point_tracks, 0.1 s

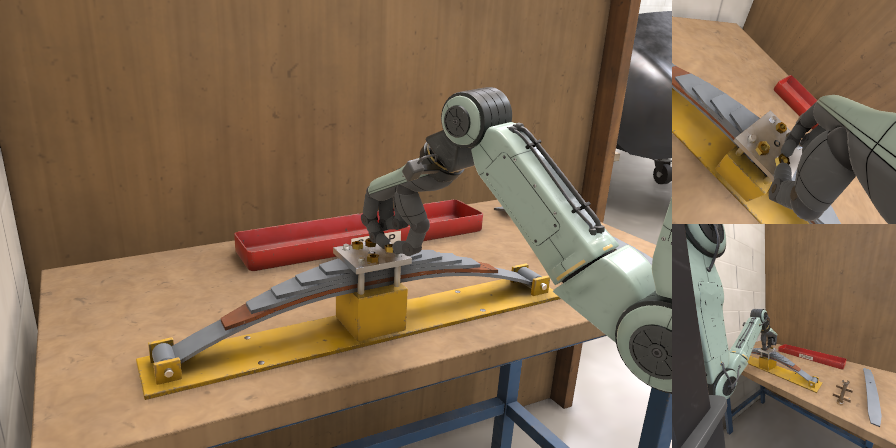R 88 42 934, -1 93 37, -60 -31 74, 4, tips 22 39 128, 25 70 130, 8 54 76, -14 51 67. Base. Camera 516, 0 -94 -35
0: (395.0, 176.3, 0.889)
1: (396.2, 252.3, 0.925)
2: (385.9, 247.0, 0.943)
3: (0.022, 0.039, 0.128)
4: (0.025, 0.070, 0.130)
5: (0.008, 0.054, 0.076)
6: (-0.014, 0.051, 0.067)
base: (0.000, 0.000, 0.000)

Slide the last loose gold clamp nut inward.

0: (390.9, 181.2, 0.889)
1: (391.3, 256.5, 0.926)
2: (382.9, 252.0, 0.941)
3: (0.023, 0.046, 0.125)
4: (0.026, 0.061, 0.126)
6: (-0.013, 0.051, 0.067)
